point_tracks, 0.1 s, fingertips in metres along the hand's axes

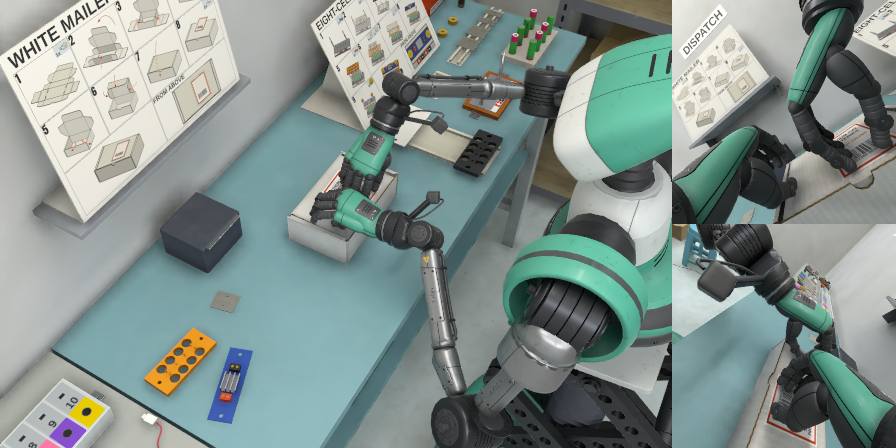R 69 -65 1561, -5 64 77, -56 62 -55, 24, tips 15 28 125, 21 69 126, 4 66 126, -12 66 121, -27 68 109. L -12 -17 1506, -57 23 79, 65 72 26, 22, tips 16 -29 124, 21 -66 125, 4 -66 125, -13 -67 122, -28 -69 109. Base. Camera 2062, -1 -66 -75
0: (374.0, 149.1, 1.468)
1: (374.6, 184.6, 1.573)
2: (362.9, 197.6, 1.548)
3 thumb: (0.015, 0.028, 0.125)
4 index: (0.021, 0.069, 0.126)
5 middle: (0.004, 0.066, 0.126)
6 ring: (-0.012, 0.066, 0.121)
7 little: (-0.027, 0.068, 0.109)
10: (366.1, 198.8, 1.412)
11: (336.1, 222.3, 1.512)
12: (322.1, 206.8, 1.501)
13 thumb: (0.016, -0.029, 0.124)
14 index: (0.021, -0.066, 0.125)
15 middle: (0.004, -0.066, 0.125)
16 ring: (-0.013, -0.067, 0.122)
17 little: (-0.028, -0.069, 0.109)
base: (0.000, 0.000, 0.000)

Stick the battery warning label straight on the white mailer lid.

0: (372.0, 146.7, 1.479)
1: (373.0, 182.5, 1.583)
2: (361.7, 195.2, 1.559)
4 index: (0.022, 0.067, 0.126)
5 middle: (0.004, 0.065, 0.125)
10: (365.4, 201.3, 1.420)
11: (340.0, 229.6, 1.523)
12: (317.7, 205.1, 1.506)
13 thumb: (0.016, -0.004, 0.125)
14 index: (0.021, -0.067, 0.125)
